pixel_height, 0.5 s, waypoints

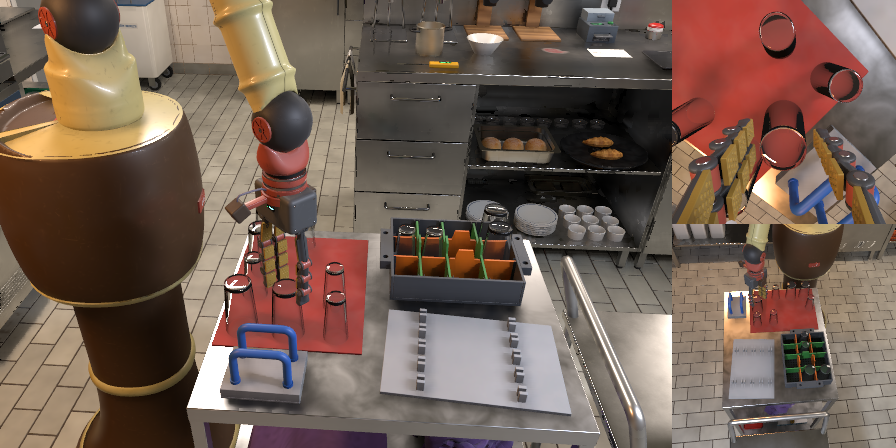R -73 590 742, -1 100 0, 65 0 -76, 58. Base. Camera 699, 0 54 84, 100 0 0

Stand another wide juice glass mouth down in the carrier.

R288283105500500500481
